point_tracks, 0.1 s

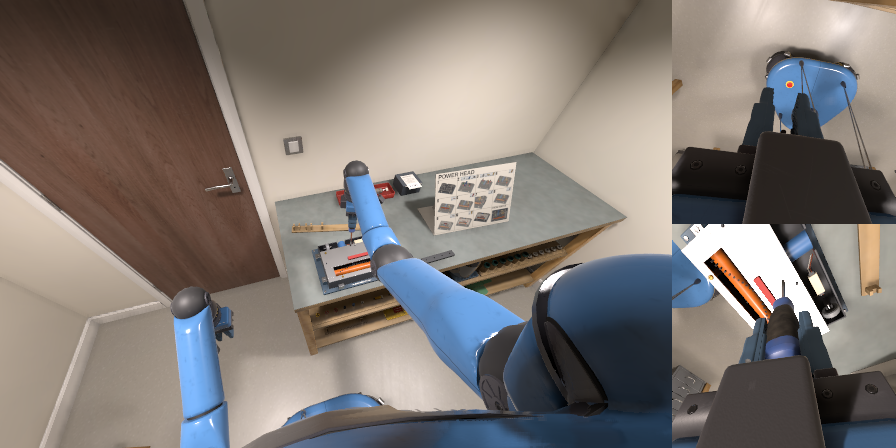R 62 -12 919, 0 66 75, 10 -75 65, 30. L -331 327 724, 0 65 76, 96 -21 18, 22. Base. Head -16 49. Camera 1766, 0 -65 -76
0: (353.2, 196.5, 0.829)
1: (351.1, 224.8, 0.903)
2: (351.8, 215.1, 0.936)
10: (208.2, 318.4, 0.633)
11: (231.3, 330.7, 0.728)
12: (216.7, 334.7, 0.720)
base: (0.000, 0.000, 0.000)
head: (-0.279, 0.856)

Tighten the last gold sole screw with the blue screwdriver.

0: (346.8, 197.2, 0.826)
1: (346.4, 222.3, 0.911)
2: (344.4, 218.6, 0.923)
